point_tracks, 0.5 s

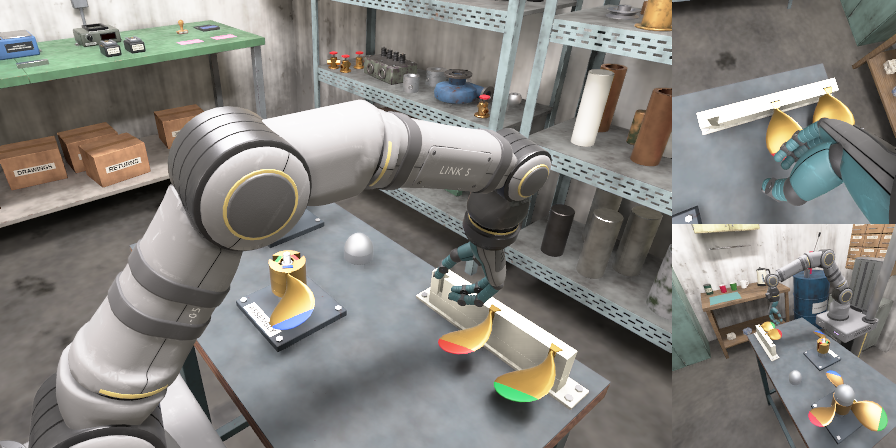R 159 82 691, -59 42 70, 69 71 16, 22, tips 13 22 105, 17 57 105, 4 57 105. Base. Camera 589, -1 -85 -53
0: (520.8, 248.9, 0.608)
1: (438.5, 270.9, 0.688)
2: (458.0, 291.6, 0.695)
3: (0.013, 0.022, 0.105)
4: (0.017, 0.057, 0.105)
5: (0.004, 0.057, 0.105)
base: (0.000, 0.000, 0.000)

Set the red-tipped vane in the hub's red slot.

0: (578.9, 298.1, 0.583)
1: (500.7, 304.0, 0.688)
2: (519.2, 327.7, 0.686)
3: (0.013, 0.022, 0.104)
